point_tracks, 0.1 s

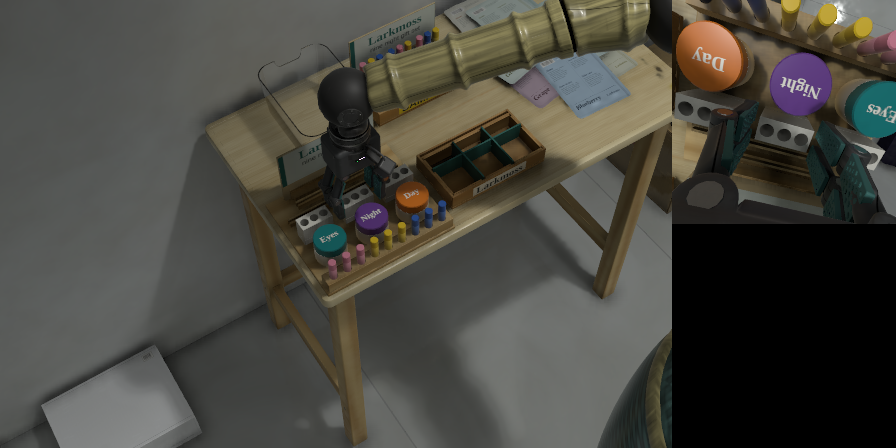R 31 -51 1588, 6 58 81, -86 45 -25, 65. Camera 1324, -6 -58 -81
0: (349.9, 145.3, 1.491)
1: (375.5, 180.9, 1.599)
2: (331.6, 203.5, 1.578)

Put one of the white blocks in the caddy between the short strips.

0: (350.1, 145.3, 1.491)
1: (371.5, 183.0, 1.597)
2: (335.9, 201.3, 1.580)
